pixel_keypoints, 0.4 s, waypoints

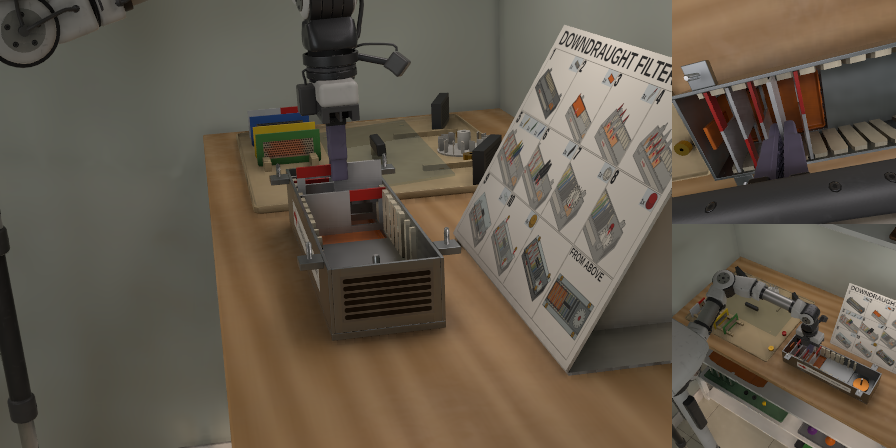R 3 -70 1309, 7 95 30, 15 29 -95, 3. Base. Camera 1232, -6 -95 -30

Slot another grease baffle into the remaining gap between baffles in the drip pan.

R496314507502447505504453508
